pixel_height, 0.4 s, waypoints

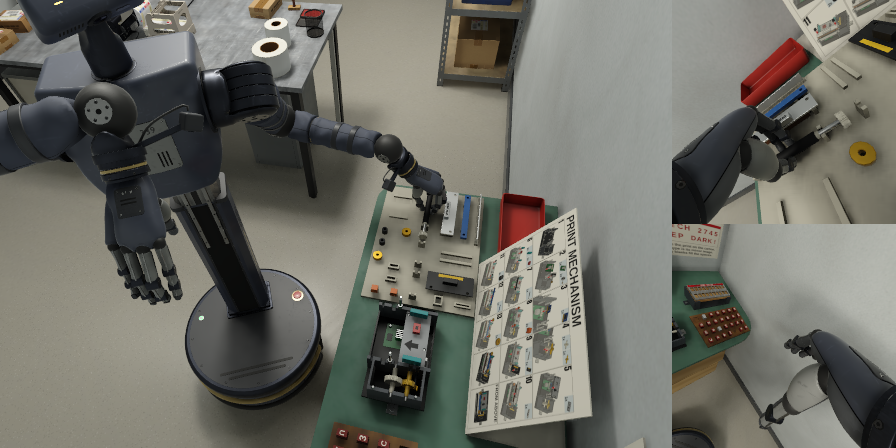R -284 544 374, 0 100 0, 22 0 -98, 96, tips 15 -12 123, 21 106 124, 4 106 125, -13 107 122, -28 104 102. L 182 989 817, 7 100 -2, -96 7 25, 13, tips 15 -31 125, 24 -59 126, 6 -59 126, -10 -41 66, -21 -40 59. Base. Camera 1020, -6 79 62, 100 8 0

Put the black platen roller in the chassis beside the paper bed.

R171259476t500500500 L427205039500500500487t502476492i498511496m500508496r500500496l501500497 B500500500
